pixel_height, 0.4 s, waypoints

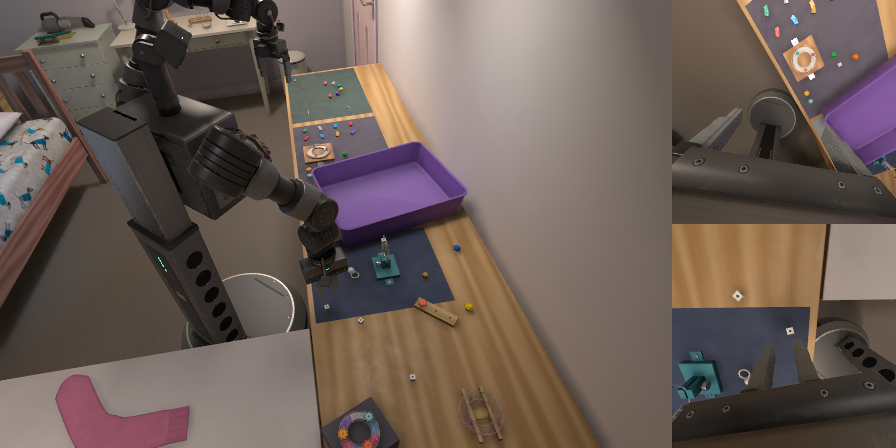R -91 849 645, 1 100 -3, -94 0 -35, 26. L -255 558 1348, 0 100 0, 81 0 -59, 110. Base. Camera 926, -6 69 72, 100 8 0

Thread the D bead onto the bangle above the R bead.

R326305015503498501500 L274075368500500500500 B500500500
